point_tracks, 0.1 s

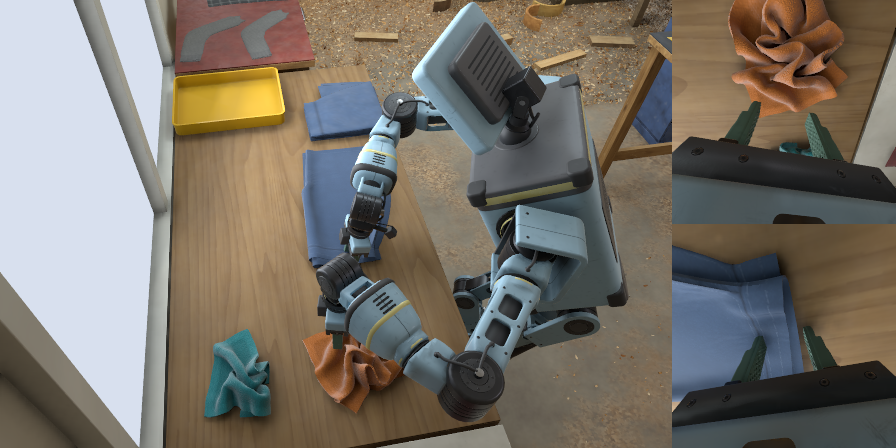R 39 91 1493, -17 63 76, 16 78 -61, 50. L 7 237 1199, 0 66 75, -9 75 -65, 60. Base. Camera 1198, 0 -66 -75
0: (357.9, 229.1, 1.402)
1: (346.9, 245.6, 1.515)
2: (351.3, 266.3, 1.472)
10: (338.5, 299.7, 1.109)
11: (336.4, 345.5, 1.173)
12: (339.7, 313.8, 1.225)
base: (0.000, 0.000, 0.000)

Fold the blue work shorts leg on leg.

0: (357.7, 228.8, 1.407)
1: (346.8, 246.3, 1.517)
2: (351.0, 265.5, 1.477)
10: (338.2, 299.7, 1.109)
11: (336.2, 345.6, 1.173)
12: (339.5, 313.8, 1.225)
